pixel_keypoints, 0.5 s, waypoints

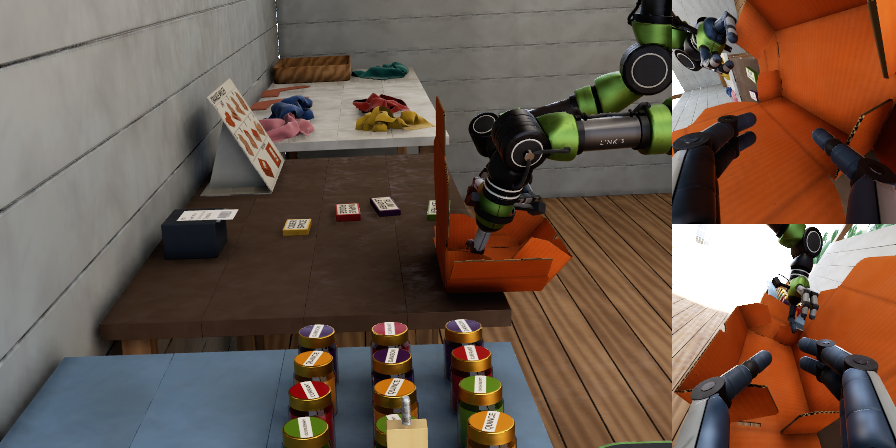R 330 -63 1738, -25 39 -88, -82 -57 -2, 29, tips 0 -22 145, 12 24 146, -12 24 146. L 240 -4 1564, -13 25 96, -16 95 -27, 61, tips 0 40 145, 12 -38 147, -12 -38 147. Base. Camera 1326, -5 -96 -27

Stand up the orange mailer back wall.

R646437503652478502625465507t500493501i500500500m500500500 L655472501632535501639463501t500507501i500500500m500500500 B500500500
